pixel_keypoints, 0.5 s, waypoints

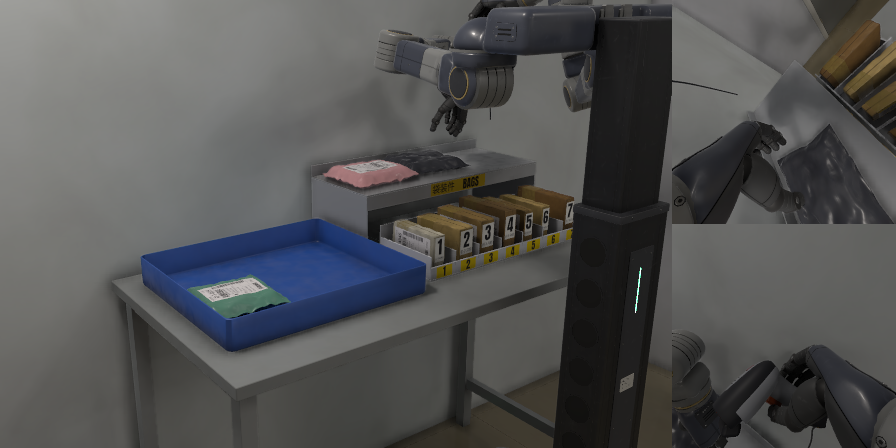R 394 -529 2087, -44 83 34, -69 -56 46, 37, tips 15 17 125, 21 69 125, 4 70 125, -13 69 122, -28 67 109. L 303 -264 2100, -35 87 33, -75 -5 -66, 73, tips 15 -3 124, 21 -91 125, 4 -91 126, -12 -92 122, -27 -92 108. Base. Camera 1461, -1 -95 -30

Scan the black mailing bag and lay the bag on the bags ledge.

R662155499645219501634208498t500529493i500485496m500492497r501495499l500500500 L624298500595354498618361501t500500500i500500500m499499500r500500500l500500500 B477633498
